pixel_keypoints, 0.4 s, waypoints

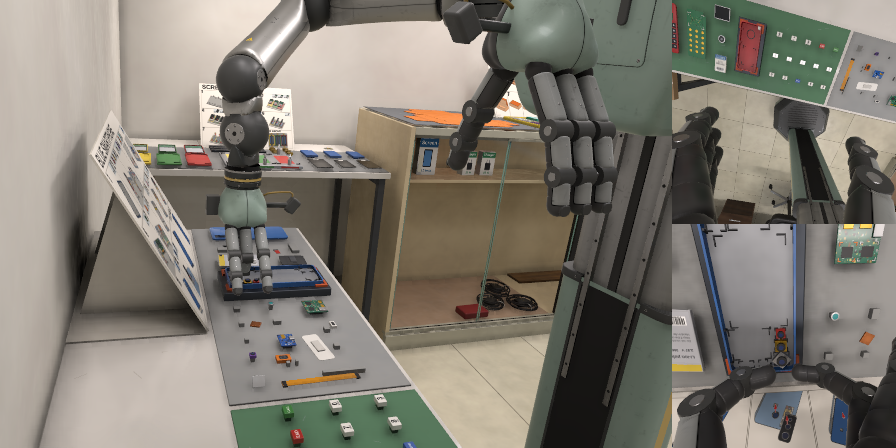R -162 79 946, -8 96 26, 35 27 -90, 14, tips 0 -17 129, 23 103 129, 0 15 131, -23 102 129. L 154 -46 491, -9 95 30, -44 -31 84, 126, tips 0 76 145, 23 -74 147, 0 -74 147, -23 -74 147. Base. Camera 1282, 9 -95 -30

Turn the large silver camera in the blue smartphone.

R403468500399566502403577498t500500500i500500500m500500500r500500500 L701205500 B500500500
